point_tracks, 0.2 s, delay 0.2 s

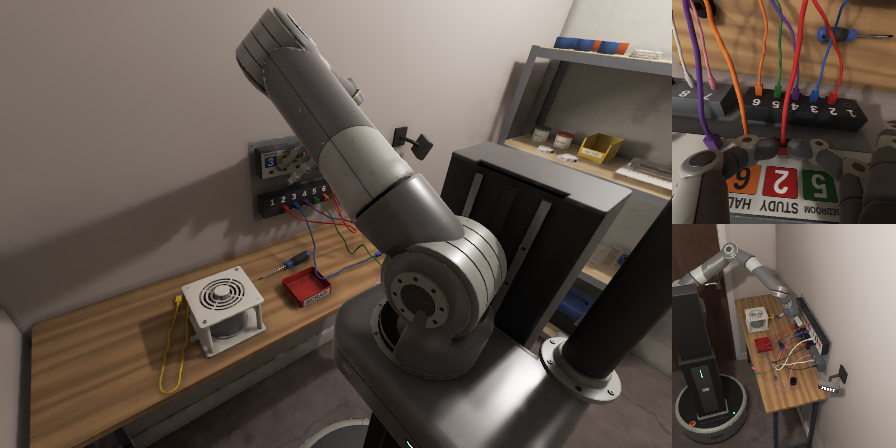R -69 -189 1073, -33 52 79, -77 34 -55, 9, tips 0 -18 157, 30 124 158, 0 14 160, -30 121 160. Base. Camera 1562, 7 -83 -55
0: (325.5, 140.1, 0.978)
1: (317.8, 165.2, 1.080)
2: (311.0, 167.2, 1.065)
3: (0.000, -0.018, 0.157)
4: (0.030, 0.124, 0.158)
5: (0.000, 0.014, 0.160)
6: (-0.030, 0.121, 0.160)
base: (0.000, 0.000, 0.000)

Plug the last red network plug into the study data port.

0: (322.6, 139.6, 0.986)
1: (314.8, 164.6, 1.087)
2: (310.1, 166.3, 1.076)
3: (0.000, -0.010, 0.153)
4: (0.030, 0.126, 0.155)
5: (0.000, 0.000, 0.153)
6: (-0.030, 0.126, 0.155)
